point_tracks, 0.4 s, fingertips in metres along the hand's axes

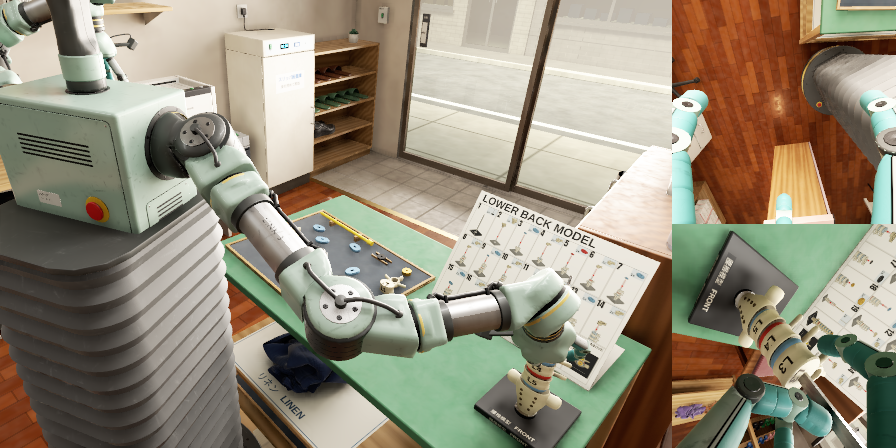R 365 230 832, 35 52 78, 57 -78 26, 60, tips 0 28 102, 38 21 147, -38 21 147. L -588 -330 1200, -3 87 49, 94 20 -28, 142, tips 0 82 147, 71 -41 147, -71 -41 147. Base. Camera 778, 3 -87 -49
0: (541.7, 330.0, 0.738)
1: (531.7, 373.1, 0.821)
2: (552.4, 334.3, 0.843)
3 thumb: (0.000, 0.028, 0.102)
4 index: (0.038, 0.021, 0.147)
5 middle: (-0.038, 0.021, 0.147)
10: (93.5, 43.3, 1.141)
11: (129.8, 97.0, 1.178)
12: (78.8, 89.5, 1.223)
13 thumb: (0.000, 0.082, 0.147)
14 index: (0.071, -0.041, 0.147)
15 middle: (-0.071, -0.041, 0.147)
base: (0.000, 0.000, 0.000)

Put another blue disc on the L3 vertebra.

0: (528.9, 331.4, 0.687)
1: (519.6, 377.2, 0.770)
2: (542.0, 335.8, 0.792)
10: (93.4, 43.3, 1.141)
11: (129.7, 97.0, 1.177)
12: (78.7, 89.6, 1.223)
